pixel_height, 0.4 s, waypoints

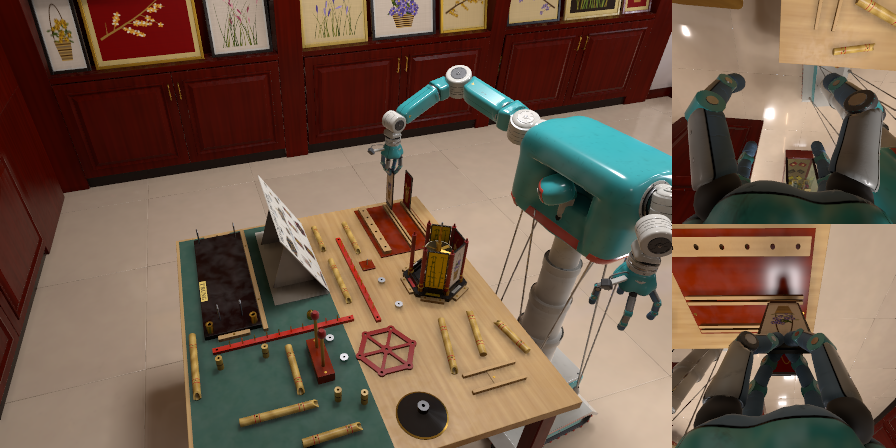R 203 976 1665, 0 100 1, 47 -1 88, 5, tips 0 -9 122, 9 0 122, 0 9 122, -9 0 122. L 651 835 790, 0 100 1, -91 0 41, 106, tips 0 60 123, 59 0 123, 0 -60 124, -60 0 123. Base. Camera 1178, -1 59 80, 100 2 0

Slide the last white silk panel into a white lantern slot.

R399185219501552500495t500511494i483500489m500483489r518500489 L620307343500500500501t500500500i500500500r500500500 B500500500
